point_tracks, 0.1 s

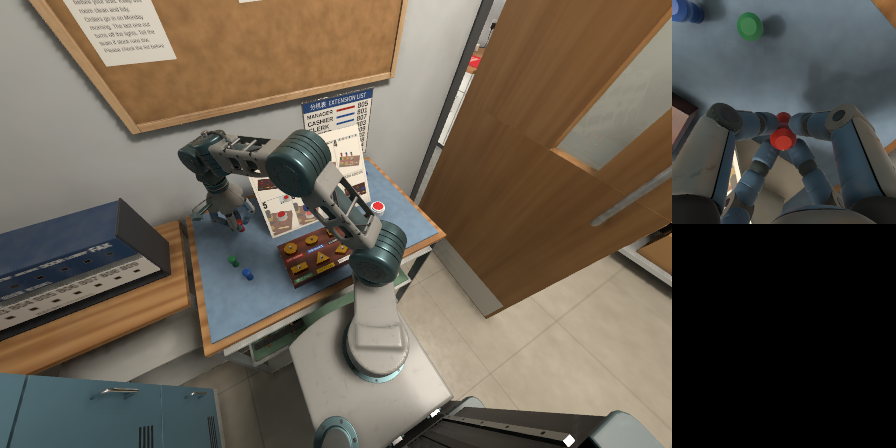R -326 -6 746, -1 61 79, -34 -75 57, 21, tips 0 -21 157, 20 0 156, 0 19 157, -20 0 157. Base. Head -26 52. Camera 693, 0 -61 -79
0: (222.9, 195.7, 0.651)
1: (237.6, 225.7, 0.735)
2: (236.4, 216.6, 0.758)
3: (0.000, -0.021, 0.157)
4: (0.020, 0.000, 0.156)
5: (0.000, 0.019, 0.157)
6: (-0.020, 0.000, 0.157)
base: (0.000, 0.000, 0.000)
head: (-0.453, 0.911)

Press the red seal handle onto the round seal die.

0: (235.3, 196.9, 0.632)
1: (248.8, 225.9, 0.719)
2: (247.8, 220.0, 0.734)
3: (0.000, -0.009, 0.151)
4: (0.004, 0.000, 0.148)
5: (0.000, -0.001, 0.147)
6: (-0.002, 0.000, 0.148)
